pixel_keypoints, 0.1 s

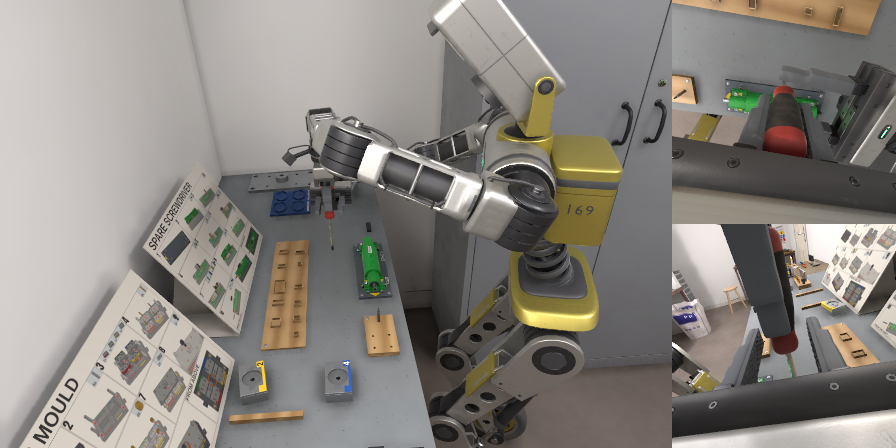R -17 -29 1147, -4 57 -82, -100 3 7, 46. L -18 -53 1131, 7 85 52, 5 -53 85, 29. Base. Camera 758, -7 -85 -52

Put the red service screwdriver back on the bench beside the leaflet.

R495446500500481501484482499 L488401500492461497491473502 B500500500
